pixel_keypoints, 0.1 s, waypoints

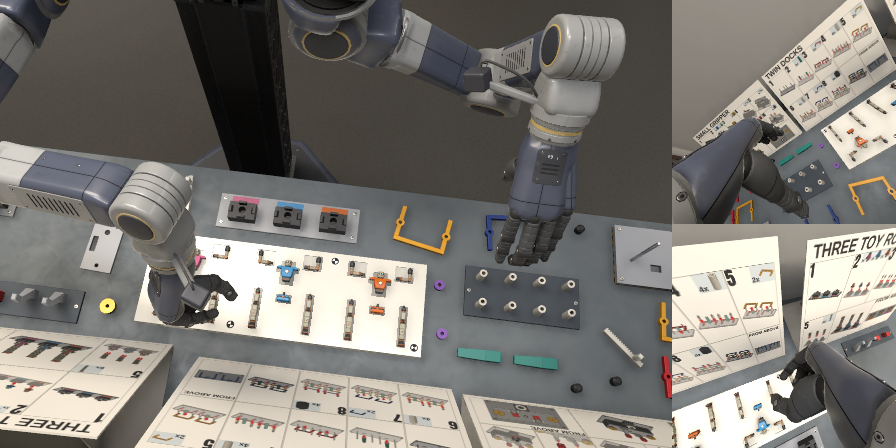R -162 112 822, 51 23 83, -70 67 25, 12, tips 15 28 124, 15 66 125, 6 43 74, -10 40 66, -21 39 59. L 227 -12 786, -3 35 94, 12 -93 35, 96, tips 15 12 123, 21 -106 124, 4 -106 125, -13 -107 122, -28 -104 102. Base. Camera 1006, 2 -35 -93

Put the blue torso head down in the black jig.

R324601535401615519383633526t500497500i500503500m500500500r500500501l501500500 L700428501670427500668547500 B500500500
